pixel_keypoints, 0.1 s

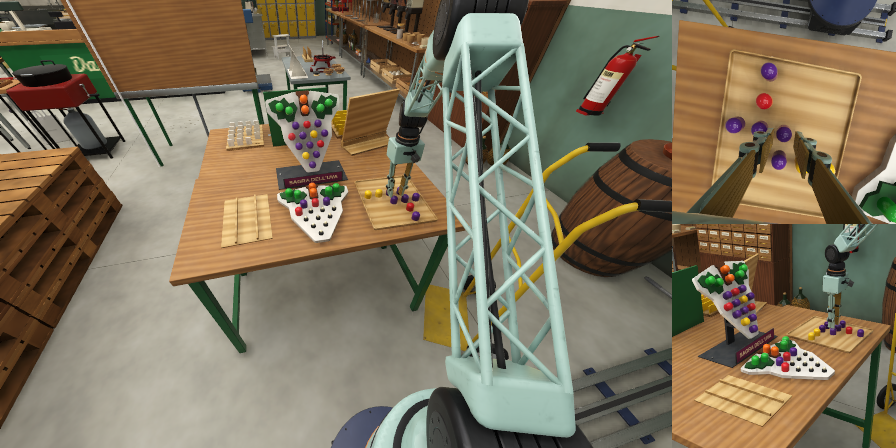R 272 -151 1150, -1 71 70, -97 16 -17, 40. Camera 1591, 0 -71 -70

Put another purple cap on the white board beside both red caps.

R564415501565447501553451501
